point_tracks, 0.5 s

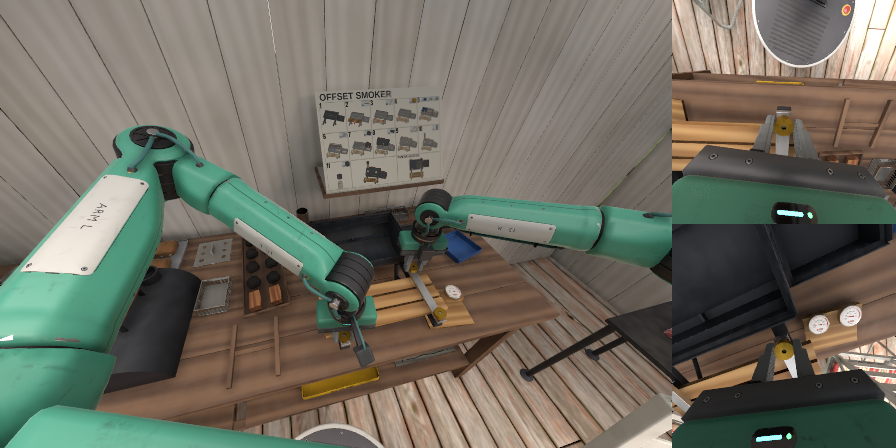R 222 121 643, 0 75 66, 100 -1 1, 26. L 19 248 499, 0 75 66, -100 5 -6, 28. Base. Head 6 41. Camera 678, 0 -75 -66
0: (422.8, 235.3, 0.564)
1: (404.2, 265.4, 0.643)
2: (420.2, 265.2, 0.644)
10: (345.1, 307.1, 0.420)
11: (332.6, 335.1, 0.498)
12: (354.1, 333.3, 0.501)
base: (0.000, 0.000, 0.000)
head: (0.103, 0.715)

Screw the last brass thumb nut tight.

0: (422.8, 235.0, 0.565)
1: (409.8, 262.6, 0.651)
2: (414.5, 267.6, 0.637)
10: (345.4, 307.0, 0.420)
11: (341.4, 330.1, 0.506)
12: (346.1, 338.1, 0.493)
head: (0.102, 0.716)
